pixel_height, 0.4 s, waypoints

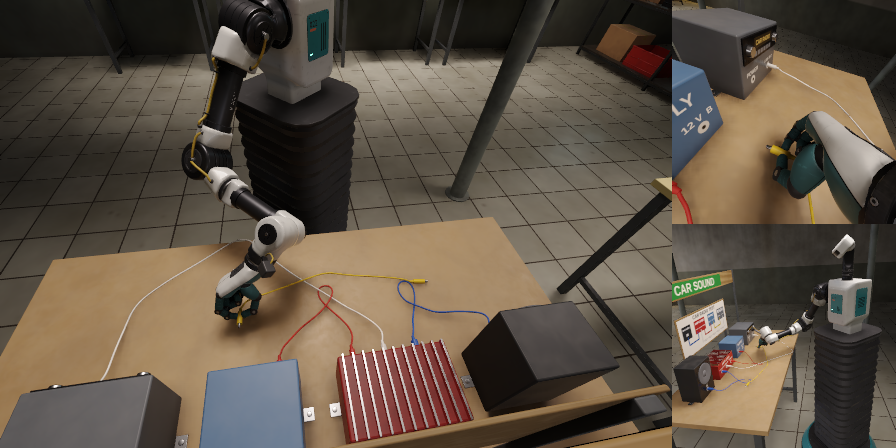R -197 679 320, 7 90 -42, -99 0 -16, 1, tips 18 34 106, 19 55 108, 6 45 63, -10 43 55, -22 42 50. Base. Camera 716, 3 74 67, 100 -3 0

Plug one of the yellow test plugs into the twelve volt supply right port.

R239357028500500501499t503521486i505479484m500499499r500500500l501500500 B500500500
